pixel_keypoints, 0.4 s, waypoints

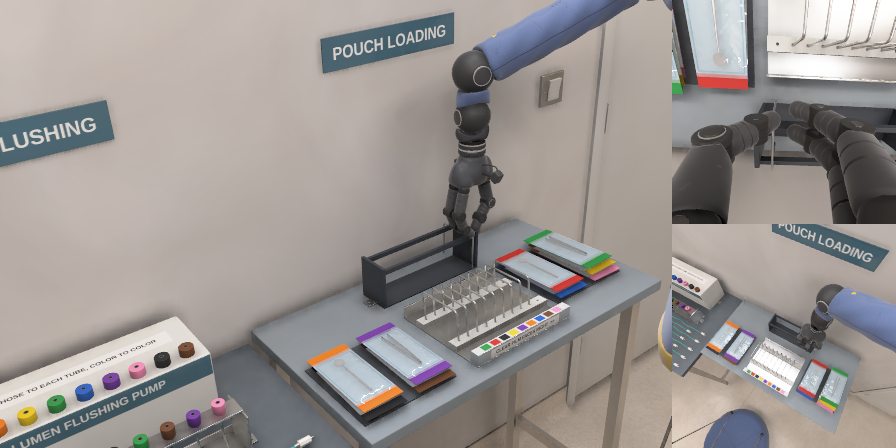R 312 4 1602, 7 91 42, -83 28 -48, 8, tips 0 -16 176, 15 15 178, -15 15 178. Base. Camera 859, -6 -90 -44

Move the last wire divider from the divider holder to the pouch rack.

R618417528622486526615490529t500500499i500500500m500500500 B500500500
